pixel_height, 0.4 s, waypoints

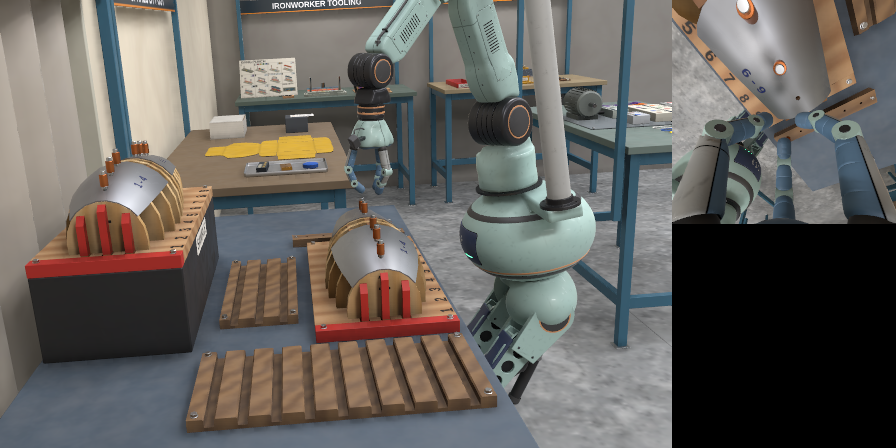R 62 356 1507, -2 100 0, -56 -1 83, 30, tips 0 -23 146, 20 12 146, -20 12 146. Base. Camera 517, -1 28 96, 100 5 0

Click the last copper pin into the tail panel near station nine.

R386193119500500496501t500500500i500500499m500501500 B500500500
